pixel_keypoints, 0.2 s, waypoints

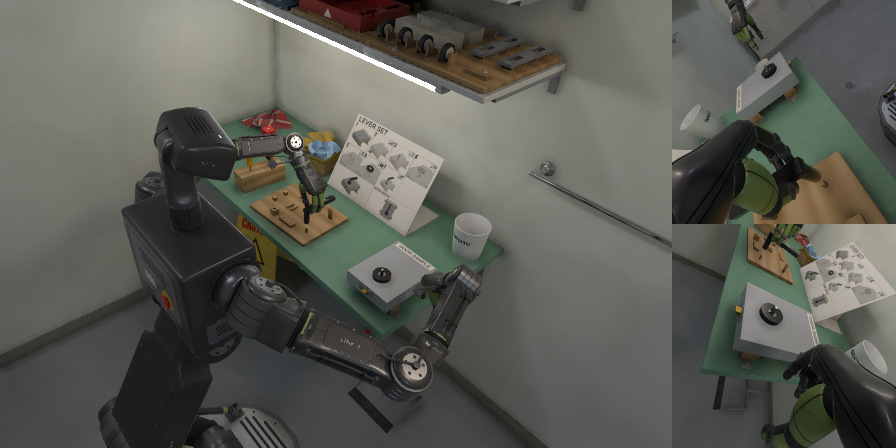R 252 222 1375, -3 77 63, -25 -62 74, 40, tips 15 9 125, 15 85 125, 6 44 74, -10 40 66, -21 39 59. L -85 -54 1700, -3 78 62, -71 -45 54, 16, tips 15 -31 124, 24 -62 125, 7 -62 125, -10 -43 56, -22 -42 51. Base. Camera 1147, 4 -78 -63

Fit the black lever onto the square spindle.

R597573500596634498586607502t500500500i500500500m500500500r500501499l500500500 L497437445493481445498485450t503471487i497515494m499514494r500500500l501501501 B500499500
